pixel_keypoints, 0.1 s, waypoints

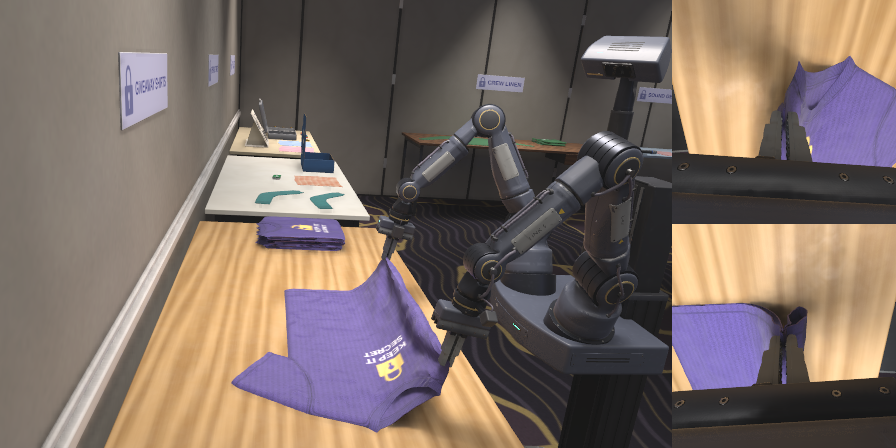R 160 103 1765, -28 93 24, 95 24 19, 4. L 232 285 1166, -29 92 25, -95 -25 -18, 5. Base. Camera 718, 8 -96 -28

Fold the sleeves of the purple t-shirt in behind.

R568512508552562508562566509 L639650513613721512626726513 B500500501
